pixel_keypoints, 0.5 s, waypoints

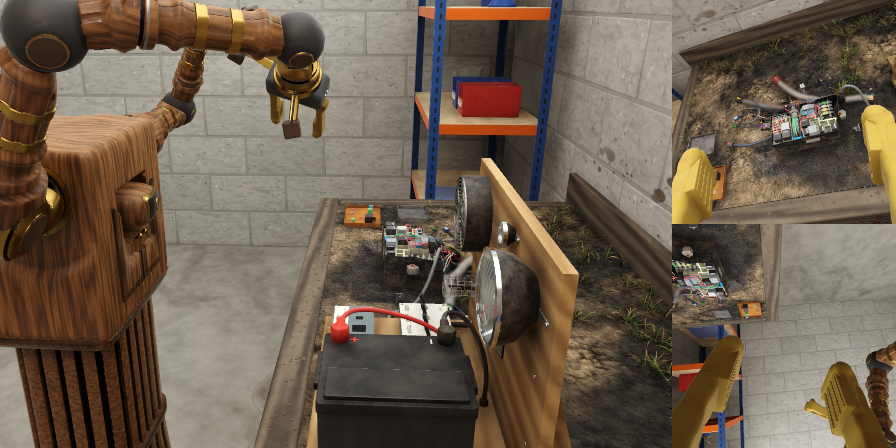R -63 -172 983, -6 34 94, -94 -33 6, 56. L -130 -375 1424, 86 47 21, 0 41 -91, 100. Camera 1386, 0 -94 -35

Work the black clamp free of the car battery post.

R508332525534427490488429489 L400225500443272500447259500
